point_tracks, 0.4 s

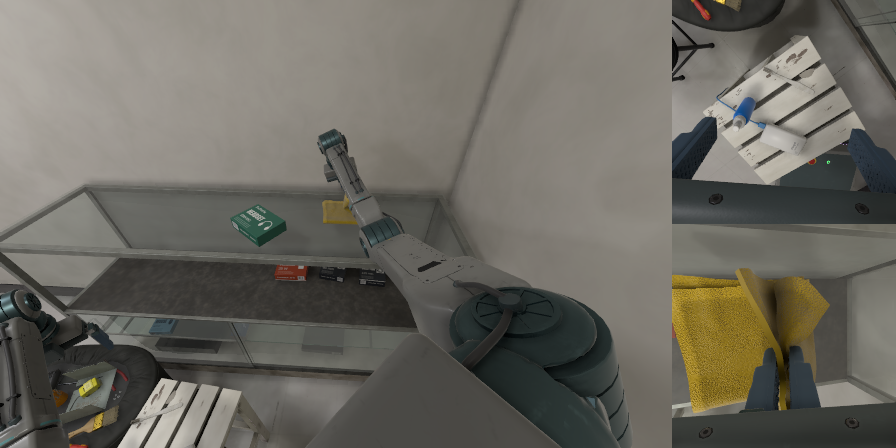R 44 -136 924, 29 58 76, 96 -22 -19, 8. L -626 332 586, 0 78 62, 75 -41 52, 110. Camera 1617, 0 -78 -62
0: (337.6, 163.4, 0.832)
1: (342.9, 188.4, 0.926)
2: (349.9, 186.6, 0.921)
10: (39.5, 335.6, 0.512)
11: (109.9, 342.1, 0.620)
12: (39.8, 380.2, 0.552)

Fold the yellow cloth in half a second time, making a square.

0: (327.4, 168.9, 0.844)
1: (338.0, 191.1, 0.939)
2: (344.3, 188.5, 0.931)
10: (39.2, 335.8, 0.512)
11: (109.8, 342.2, 0.620)
12: (39.6, 380.4, 0.552)
